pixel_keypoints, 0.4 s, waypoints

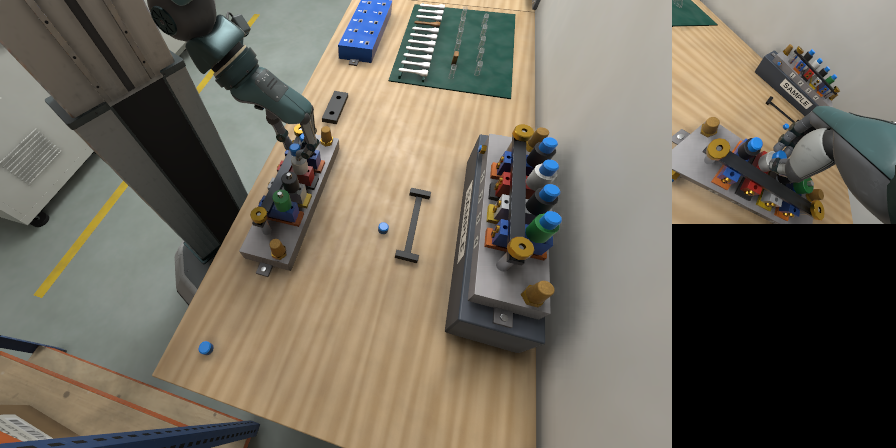R -70 -135 548, 3 51 86, 92 33 -22, 10, tips 15 34 124, 21 58 125, 4 61 125. Base. Camera 524, -5 -50 -86

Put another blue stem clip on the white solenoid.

R449295505454384502464389507t500511497i499493498m500495498 B500500500
